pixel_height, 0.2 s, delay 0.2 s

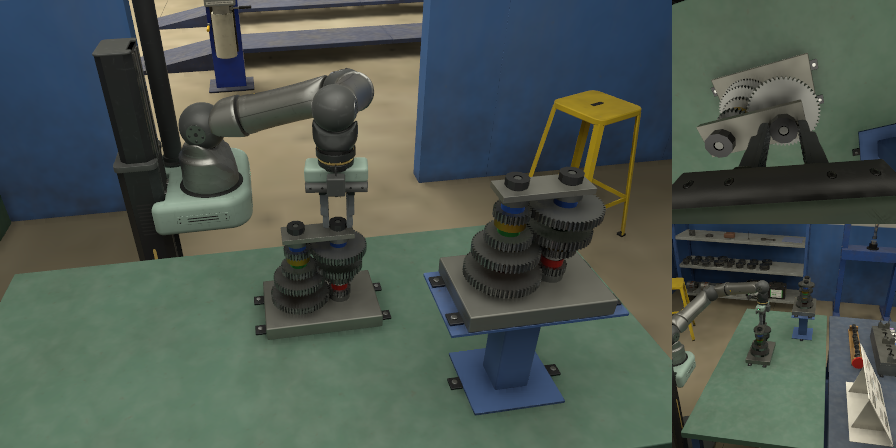R -9 581 897, 1 100 1, 100 -1 -2, 33. Base. Camera 797, -1 55 84, 100 2 0

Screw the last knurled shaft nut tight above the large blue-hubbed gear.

R337219215499501501527 B500500500
